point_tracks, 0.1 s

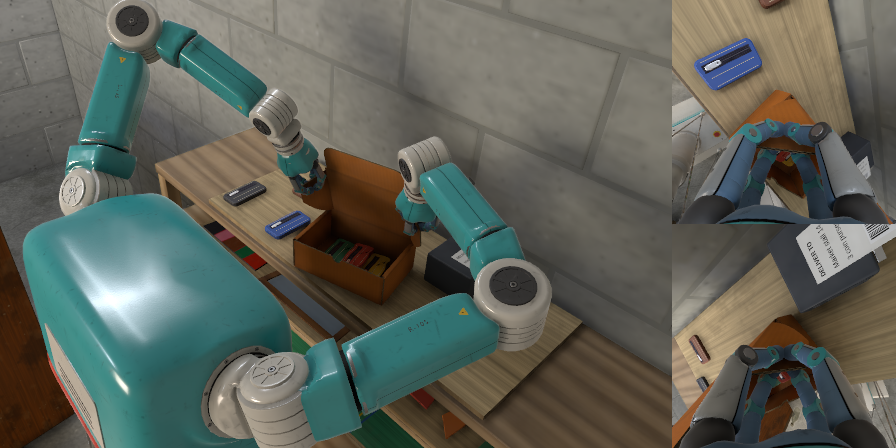R 156 0 1135, 6 47 88, -53 77 -37, 2, tips 0 -8 122, 8 0 123, 0 8 123, -9 0 122. L -51 -82 1239, 30 56 77, 39 -81 44, 4, tips 0 7 123, 7 0 123, 0 -9 123, -9 0 123. Base. Camera 853, 3 -80 -60
0: (419.7, 191.3, 1.029)
1: (418.4, 218.7, 1.139)
2: (412.9, 227.6, 1.131)
3: (0.000, -0.008, 0.122)
4: (0.008, 0.000, 0.123)
5: (0.000, 0.008, 0.123)
6: (-0.009, 0.000, 0.122)
10: (290.7, 146.4, 1.147)
11: (313.1, 179.8, 1.245)
12: (308.6, 188.5, 1.234)
13: (0.000, 0.007, 0.123)
14: (0.007, 0.000, 0.123)
15: (0.000, -0.009, 0.123)
16: (-0.009, 0.000, 0.123)
base: (0.000, 0.000, 0.000)

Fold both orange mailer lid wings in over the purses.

0: (419.0, 191.6, 1.028)
1: (417.9, 219.7, 1.137)
2: (412.8, 227.5, 1.130)
3: (0.000, 0.001, 0.117)
4: (-0.009, 0.000, 0.113)
5: (0.000, -0.008, 0.113)
6: (0.006, 0.000, 0.113)
10: (290.6, 146.4, 1.147)
11: (312.7, 180.4, 1.243)
12: (308.8, 187.8, 1.235)
13: (0.000, 0.000, 0.118)
14: (-0.004, 0.000, 0.116)
15: (0.000, 0.001, 0.117)
16: (0.002, 0.000, 0.117)
